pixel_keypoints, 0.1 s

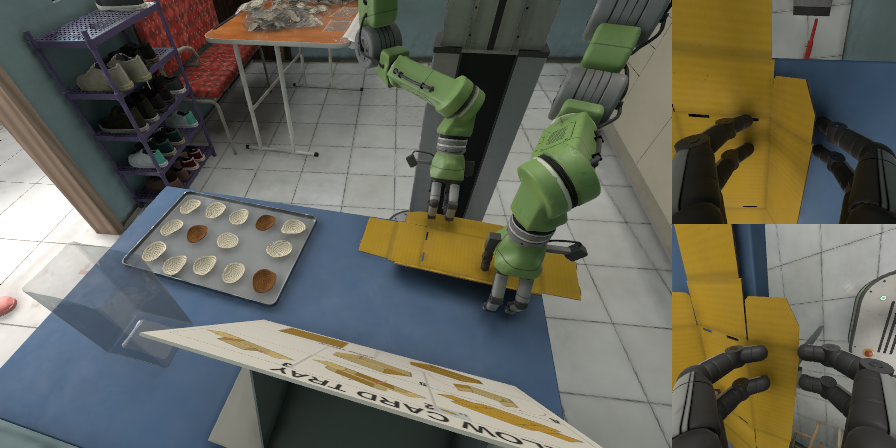R 235 -15 762, -7 93 35, 24 -32 92, 28, tips 18 -23 130, 18 21 129, -18 23 130, -18 -23 131. L 296 116 610, 5 68 73, -25 72 -65, 69, tips 18 42 145, 18 -43 145, -18 -43 145, -18 43 145. Base. Camera 555, -5 -68 -73

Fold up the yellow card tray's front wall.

R610413501601496497600484505t500500501i500503503m500500500r500500500 L680534512659628507656564513t500500500i500500500m500500500r500501501 B500500500
